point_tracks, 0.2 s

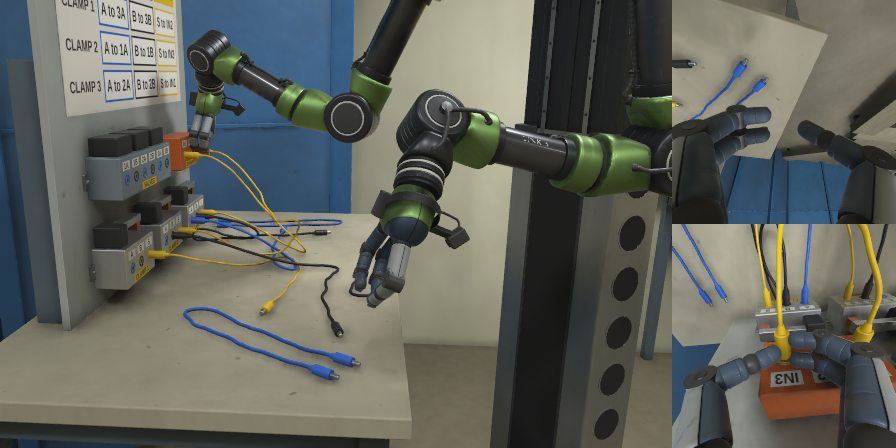R -314 -169 1396, -20 96 20, -3 20 -98, 6, tips 0 -11 126, 12 13 130, -12 12 130. L 40 94 740, -40 90 19, 9 24 -97, 26, tips 0 22 129, 12 -21 131, -12 -21 130. Base. Camera 405, 1 -97 -25
0: (209.0, 99.7, 1.372)
1: (202.5, 150.4, 1.409)
2: (199.7, 151.3, 1.383)
3: (0.000, -0.011, 0.126)
4: (0.012, 0.013, 0.130)
5: (-0.012, 0.012, 0.130)
10: (407.9, 211.5, 0.717)
11: (369.9, 305.5, 0.717)
12: (364.6, 291.9, 0.762)
13: (0.000, 0.022, 0.129)
14: (0.012, -0.021, 0.131)
15: (-0.012, -0.021, 0.130)
base: (0.000, 0.000, 0.000)

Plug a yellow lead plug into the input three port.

0: (209.1, 99.7, 1.372)
1: (203.1, 150.4, 1.413)
2: (199.5, 151.5, 1.379)
3: (0.000, -0.016, 0.127)
4: (0.012, 0.017, 0.130)
5: (-0.012, 0.017, 0.130)
10: (407.9, 211.6, 0.717)
11: (370.0, 305.6, 0.717)
12: (364.6, 291.9, 0.762)
